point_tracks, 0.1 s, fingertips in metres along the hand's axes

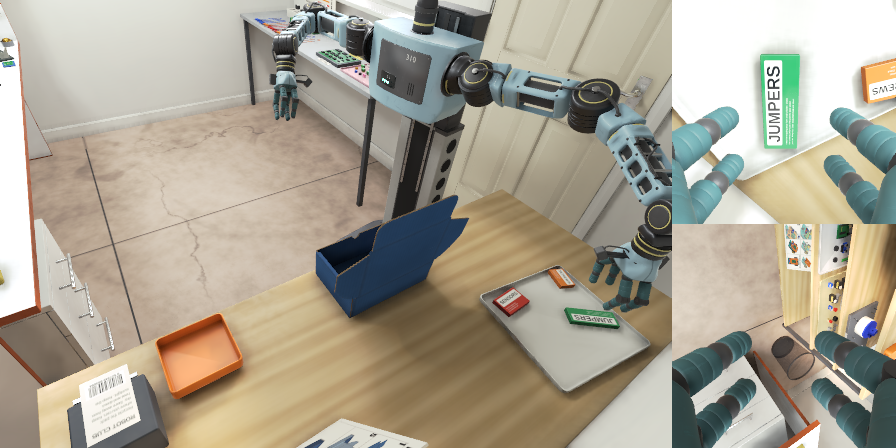R -168 -362 1247, -3 99 11, 42 11 -90, 40, tips 19 -28 131, 19 28 131, -19 27 131, -19 -28 131. L 606 151 834, -6 74 67, 10 -66 74, 58, tips 18 37 131, 19 -37 131, -19 -37 131, -19 37 131. Base. Camera 1513, 5 -75 -66
0: (284.6, 76.2, 1.233)
1: (281.5, 115.1, 1.274)
2: (286.9, 112.4, 1.220)
3 thumb: (0.019, -0.028, 0.131)
4 index: (0.019, 0.028, 0.131)
5 middle: (-0.019, 0.027, 0.131)
6 ring: (-0.019, -0.028, 0.131)
10: (641.5, 254.0, 0.754)
11: (601.2, 277.7, 0.863)
12: (616.6, 305.8, 0.805)
13 thumb: (0.018, 0.037, 0.131)
14 index: (0.019, -0.037, 0.131)
15 middle: (-0.019, -0.037, 0.131)
16 ring: (-0.019, 0.037, 0.131)
base: (0.000, 0.000, 0.000)

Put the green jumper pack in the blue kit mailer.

0: (284.6, 76.1, 1.234)
1: (281.5, 115.0, 1.274)
2: (287.0, 112.4, 1.220)
5 middle: (-0.019, 0.028, 0.131)
10: (639.2, 260.4, 0.762)
11: (600.2, 283.5, 0.870)
12: (615.8, 311.6, 0.812)
